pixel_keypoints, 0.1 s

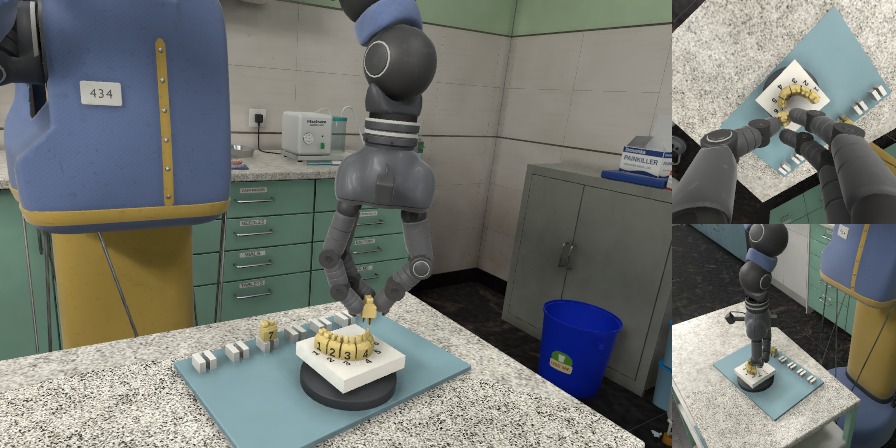R 41 85 566, -10 96 24, -98 -14 14, 3, tips 0 -15 176, 15 15 178, -15 5 175. Base. Camera 1201, 6 -96 -27

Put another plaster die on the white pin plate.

R545461500541609501525606500t500506498i500491497m500500500 B500500500
